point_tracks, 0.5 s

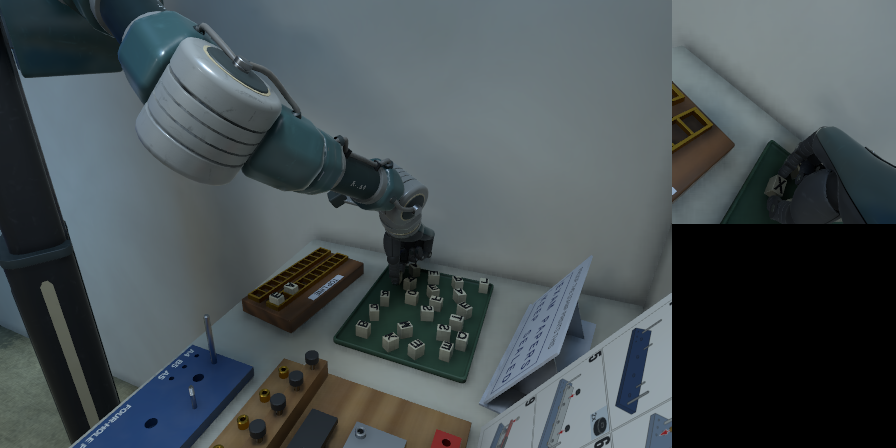R 116 90 797, 1 91 42, 39 -38 83, 12, tips 15 28 124, 15 66 125, 6 44 74, -10 40 66, -21 39 60. Base. Camera 439, -2 -91 -41
0: (401.0, 212.2, 0.747)
1: (395.1, 275.8, 0.784)
2: (399.7, 267.6, 0.810)
3: (0.015, 0.028, 0.124)
4: (0.015, 0.066, 0.125)
5: (0.006, 0.044, 0.074)
6: (-0.010, 0.040, 0.066)
7: (-0.021, 0.039, 0.060)
base: (0.000, 0.000, 0.000)

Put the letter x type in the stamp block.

0: (401.0, 212.1, 0.747)
1: (395.3, 275.2, 0.786)
2: (399.4, 268.2, 0.808)
3: (0.015, 0.031, 0.124)
4: (0.016, 0.061, 0.125)
